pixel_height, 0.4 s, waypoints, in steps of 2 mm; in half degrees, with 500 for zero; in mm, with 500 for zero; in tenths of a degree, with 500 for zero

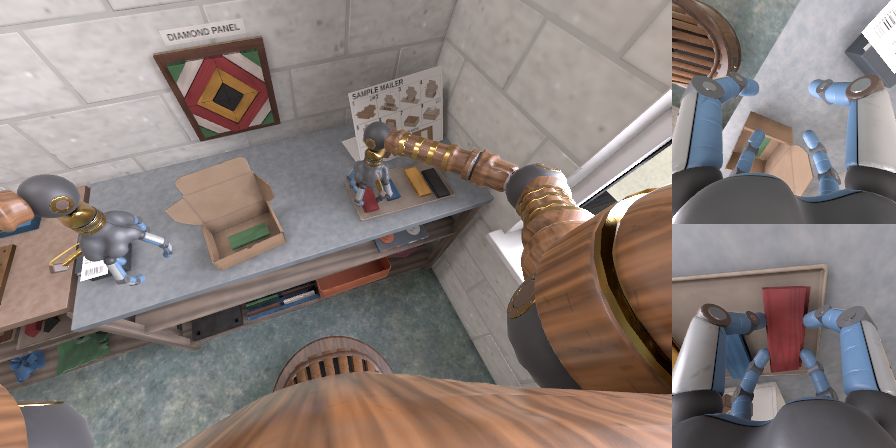R 124 836 623, 1 100 0, -85 0 53, 70, tips 0 -44 177, 47 3 178, 4 46 178, -42 -2 176. L -535 695 300, 0 100 0, -98 0 -18, 100, tips 0 59 179, 60 0 178, 0 -60 179, -60 0 179. Base. Camera 1692, 0 86 50, 100 0 0

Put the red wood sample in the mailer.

R367190437500500500485t501516495i473483488m489473489r518516493 L142256499500500500501t500499500i500500500m499500500r500501500 B500500500
